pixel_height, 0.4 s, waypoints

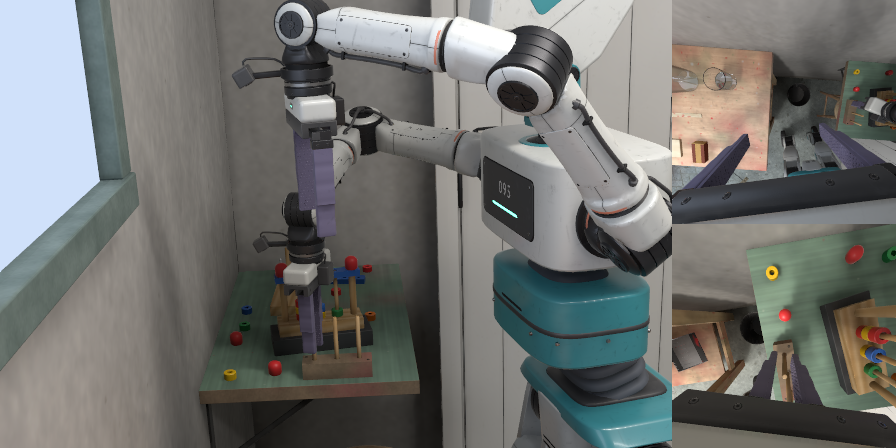R -83 683 1535, 0 100 1, 31 -1 95, 25. L -47 335 1186, 0 100 0, -21 0 98, 128. Base. Camera 750, -2 28 96, 100 6 0

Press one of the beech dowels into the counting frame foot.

R312343065499499500475 L316213415 B500500500
